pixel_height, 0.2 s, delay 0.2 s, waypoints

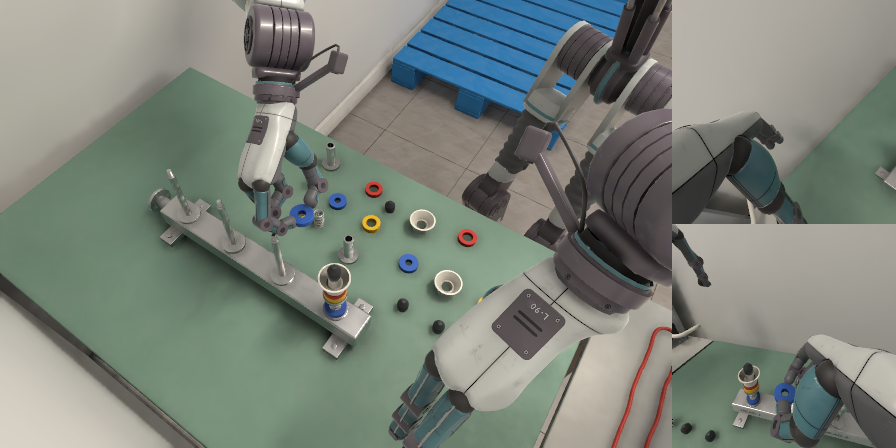R -61 603 414, 36 88 -29, -62 0 -78, 16, tips 24 32 134, 26 82 135, 9 56 79. L 111 472 132, 0 100 0, 77 0 64, 119, tips 21 13 152, 30 -130 154, 6 -130 154. Base. Camera 794, -1 83 55, 100 2 0

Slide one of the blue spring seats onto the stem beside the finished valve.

R256218199500507500485t500506497i501493497m500500500 L461381323 B500500500
